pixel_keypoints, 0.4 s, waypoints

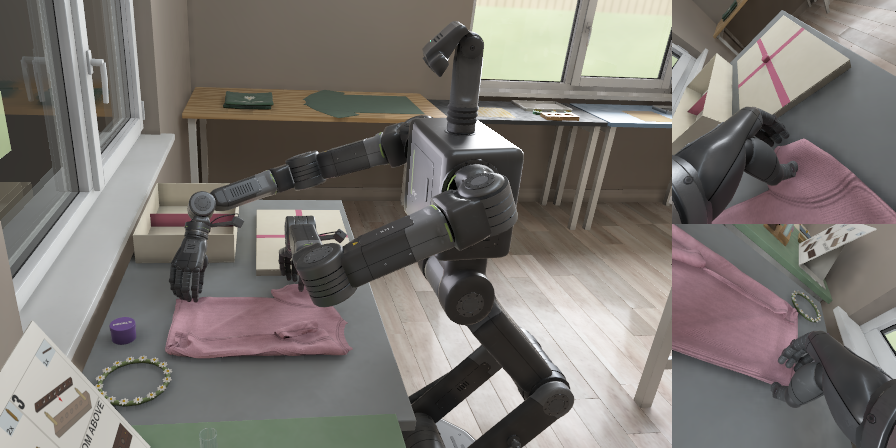R -355 175 1467, -6 94 34, -8 33 -94, 32, tips 15 24 124, 21 70 125, 4 72 125, -13 72 122, -28 74 110. L -96 154 1545, -4 92 38, 16 38 -91, 39, tips 15 -20 124, 21 -74 125, 4 -74 125, -13 -74 122, -28 -76 109. Base. Camera 812, 5 -91 -41

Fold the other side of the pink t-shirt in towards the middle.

R360546509364604509357619504t500498500i500501500m499499500l500499500 L464534505465602507462588502t500500500i500500500m500500500r500501500l500500500 B500500500
